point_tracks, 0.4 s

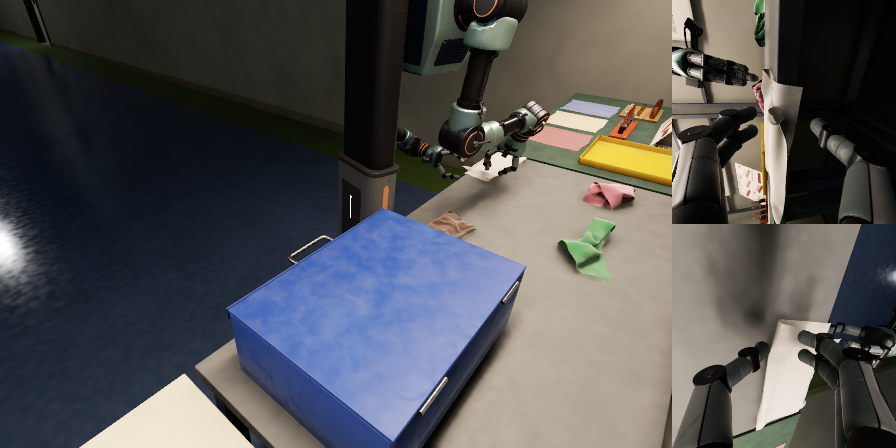R 571 -199 1414, -20 60 78, -80 -55 22, 30, tips 0 -24 145, 12 23 147, -12 23 147. L 485 -218 1548, 73 50 -46, -14 77 63, 59, tips 0 39 145, 12 -37 146, -12 -37 146. Base. Camera 1458, 0 -84 -54
0: (512.5, 142.4, 1.320)
1: (500.6, 171.3, 1.408)
2: (488.0, 164.0, 1.419)
3: (0.000, -0.024, 0.145)
4: (0.012, 0.023, 0.147)
5: (-0.012, 0.023, 0.147)
10: (432.5, 154.5, 1.603)
11: (455.1, 175.9, 1.573)
12: (461.8, 158.7, 1.523)
13: (0.000, 0.039, 0.145)
14: (0.012, -0.037, 0.146)
15: (-0.012, -0.037, 0.146)
base: (0.000, 0.000, 0.000)

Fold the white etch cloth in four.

0: (511.8, 143.5, 1.324)
1: (499.9, 172.3, 1.412)
2: (487.4, 165.0, 1.423)
3: (0.000, -0.025, 0.145)
4: (0.012, 0.024, 0.147)
10: (434.0, 154.7, 1.599)
11: (456.6, 176.2, 1.569)
12: (463.4, 158.9, 1.519)
13: (0.000, 0.038, 0.146)
15: (-0.012, -0.038, 0.146)
base: (0.000, 0.000, 0.001)
